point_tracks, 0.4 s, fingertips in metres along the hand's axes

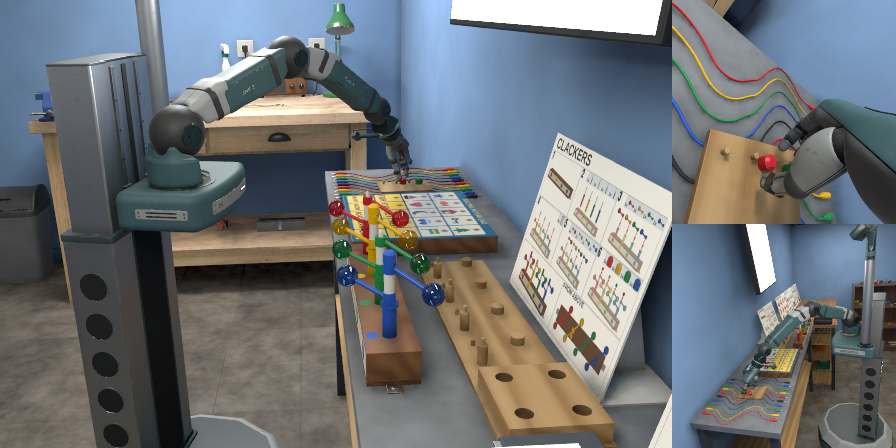R 197 -148 1986, 22 95 22, 47 -30 83, 21, tips 15 21 125, 15 72 126, 6 43 74. Base. Camera 541, -2 -95 -32
0: (393.7, 133.0, 1.960)
1: (398.9, 174.6, 1.969)
2: (404.4, 171.3, 2.004)
3 thumb: (0.015, 0.021, 0.125)
4 index: (0.015, 0.072, 0.126)
5 middle: (0.006, 0.043, 0.074)
base: (0.000, 0.000, 0.000)

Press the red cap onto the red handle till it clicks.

0: (393.7, 137.9, 1.965)
1: (399.8, 178.9, 1.979)
2: (403.7, 176.5, 2.004)
3 thumb: (0.015, 0.029, 0.125)
4 index: (0.015, 0.062, 0.126)
5 middle: (0.006, 0.044, 0.073)
